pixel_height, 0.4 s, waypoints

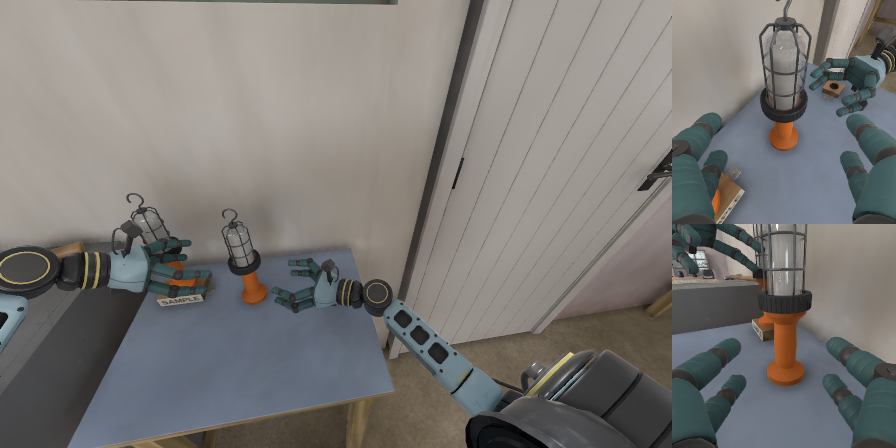R -119 487 401, -96 7 27, 28 0 96, 70, tips 18 -43 131, 19 43 131, -19 43 131, -19 -43 131. L -301 390 363, 63 53 57, 67 0 -74, 103, tips 19 60 131, 19 -60 131, -19 -60 131, -19 60 131. Base. Camera 582, 0 61 79, 100 0 0

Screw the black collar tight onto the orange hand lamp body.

done
